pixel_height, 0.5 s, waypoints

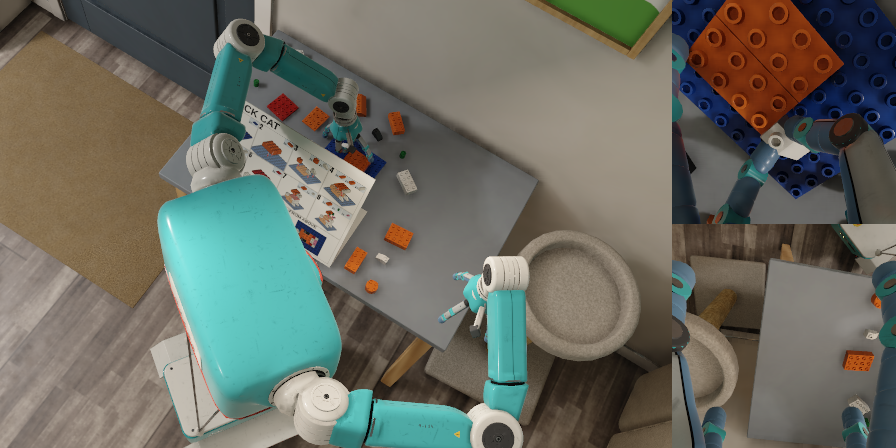R 450 1421 425, 0 100 0, -40 0 92, 126, tips 0 -73 123, 72 0 123, 0 72 123, -72 0 123. L 223 1704 952, 17 98 -12, -57 0 -82, 9, tips 0 10 122, 76 0 122, 0 -12 122, -75 0 122. Base. Camera 1732, 10 92 39, 99 -11 0

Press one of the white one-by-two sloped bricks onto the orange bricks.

R471306312t500500500i500500500m500500500r500500500 L346148014500500500491t500473478i500500500m500538464r499500500
